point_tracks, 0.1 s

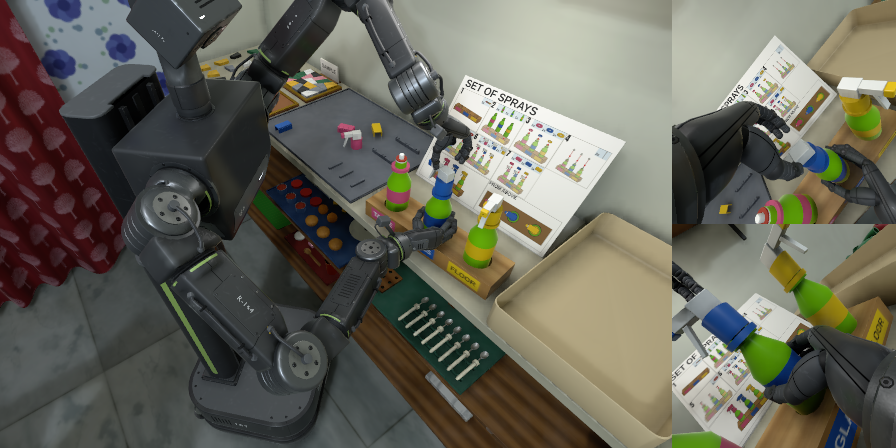R 234 -25 920, 39 -66 64, 92 25 -30, 51, tips 13 11 104, 17 75 107, 4 74 105, -10 74 102, -23 74 92. L 234 -131 817, 4 70 71, -92 31 -25, 44, tips 12 -11 105, 20 -68 106, 5 -68 105, -9 -34 55, -18 -33 50. Base. Camera 1569, -4 -70 -71
0: (422.4, 248.5, 0.843)
1: (420.1, 208.6, 0.930)
2: (450.4, 216.0, 0.909)
3: (0.013, 0.011, 0.104)
4: (0.017, 0.075, 0.107)
5: (0.004, 0.074, 0.105)
6: (-0.010, 0.074, 0.102)
7: (-0.023, 0.074, 0.092)
10: (458.3, 107.5, 0.732)
11: (434.4, 164.3, 0.809)
12: (460.5, 156.1, 0.825)
13: (0.012, -0.011, 0.105)
14: (0.020, -0.068, 0.106)
15: (0.005, -0.068, 0.105)
16: (-0.009, -0.034, 0.055)
17: (-0.018, -0.033, 0.050)
base: (0.000, 0.000, 0.000)

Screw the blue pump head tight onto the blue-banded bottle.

0: (422.4, 248.6, 0.843)
1: (423.3, 209.4, 0.928)
2: (447.1, 215.2, 0.911)
3: (0.014, 0.042, 0.096)
4: (0.017, 0.067, 0.108)
5: (0.004, 0.059, 0.102)
6: (-0.010, 0.068, 0.102)
7: (-0.024, 0.073, 0.093)
10: (457.6, 115.3, 0.740)
11: (436.2, 170.5, 0.818)
12: (457.6, 162.2, 0.835)
13: (0.012, -0.016, 0.105)
14: (0.020, -0.063, 0.106)
15: (0.005, -0.063, 0.105)
16: (-0.009, -0.034, 0.054)
